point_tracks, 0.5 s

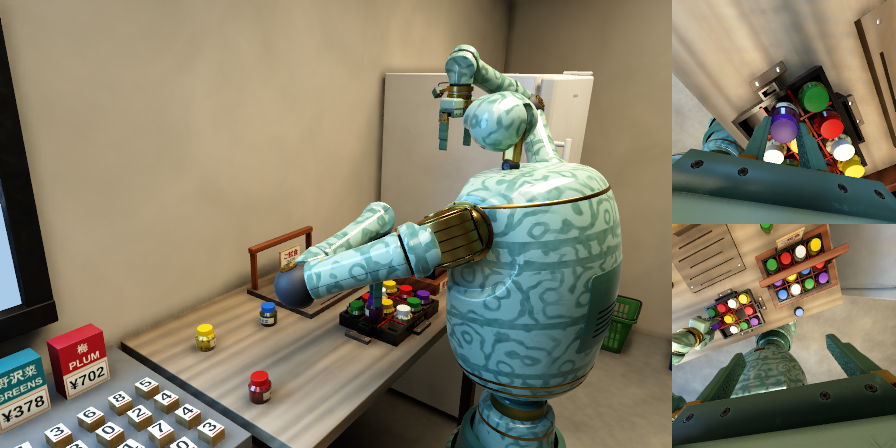R 328 -221 1316, -1 95 31, 71 -21 67, 110. L 99 188 1215, -1 95 31, -13 -31 94, 34. Base. Camera 642, 1 -95 -31
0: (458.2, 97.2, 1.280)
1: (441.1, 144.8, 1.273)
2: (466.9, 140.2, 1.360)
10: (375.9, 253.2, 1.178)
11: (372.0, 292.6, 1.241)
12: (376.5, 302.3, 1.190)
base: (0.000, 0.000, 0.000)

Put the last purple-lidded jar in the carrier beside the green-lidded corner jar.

0: (458.2, 97.2, 1.279)
1: (441.1, 144.8, 1.272)
2: (466.8, 140.2, 1.360)
10: (375.3, 263.3, 1.186)
11: (371.8, 302.7, 1.244)
12: (375.5, 311.0, 1.202)
